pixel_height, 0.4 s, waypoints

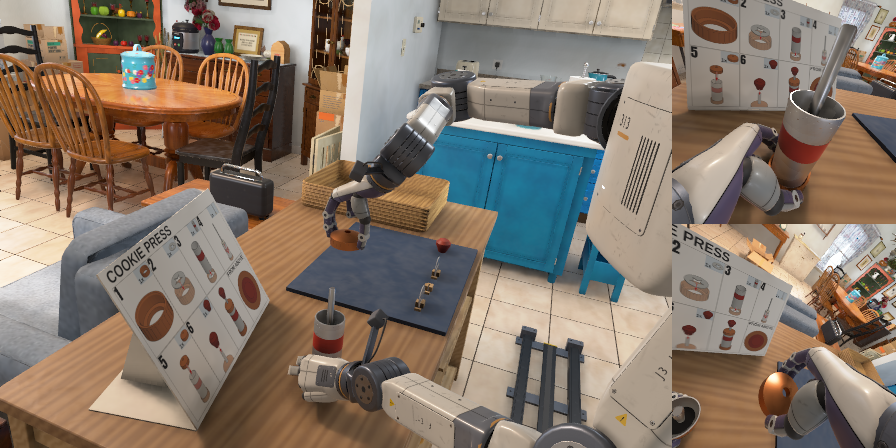R 54 408 929, 0 100 0, -72 0 70, 58, tips 15 9 124, 24 81 125, 7 83 125, -10 43 56, -22 42 51. L 31 638 803, 10 67 74, 99 0 -14, 58, tips 15 -10 124, 24 -83 126, 7 -83 125, -11 -43 56, -22 -42 51. Base. Camera 656, 3 38 92, 100 -8 0

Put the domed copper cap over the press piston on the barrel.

R333267238500459500485t501524497i499490499m500488498r500500500l500500500 L324371019500500500485t502468494i498517498m499513498r500500500l500500500
